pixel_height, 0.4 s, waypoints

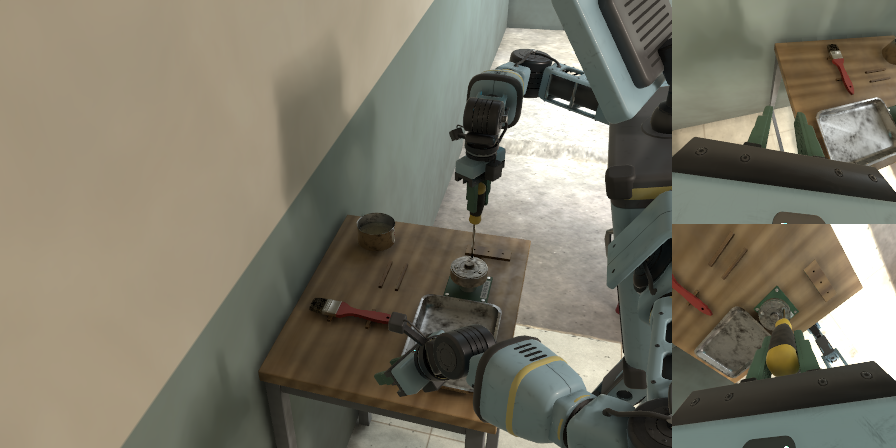R 256 827 1229, 0 100 0, 74 0 67, 29. L 35 874 798, -51 71 49, 69 -1 72, 31. Base. Camera 1053, -4 57 82, 100 7 0

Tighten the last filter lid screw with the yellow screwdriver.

R477195245500482500472 L389371178 B501499500
